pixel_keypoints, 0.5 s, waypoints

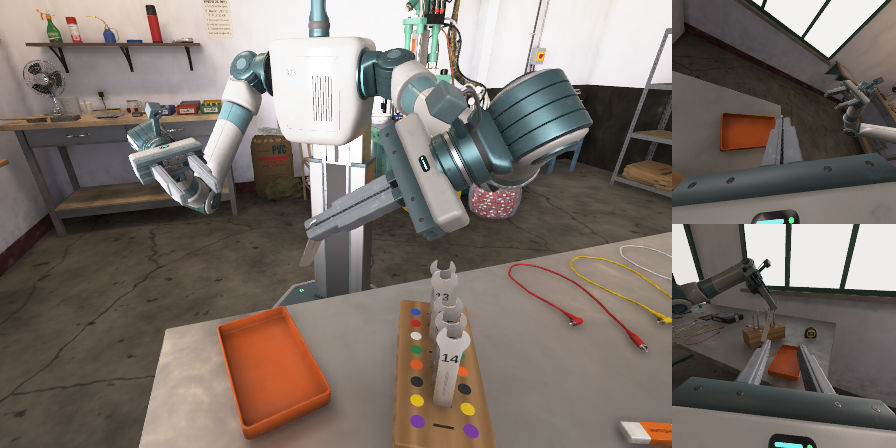R -243 -60 595, 65 49 -58, -76 40 -51, 50. L -22 5 423, -82 41 40, -25 -89 38, 1. Camera 425, -1 -90 -44

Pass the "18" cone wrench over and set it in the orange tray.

R348423449398456457360484457 L530469601448509558452525579
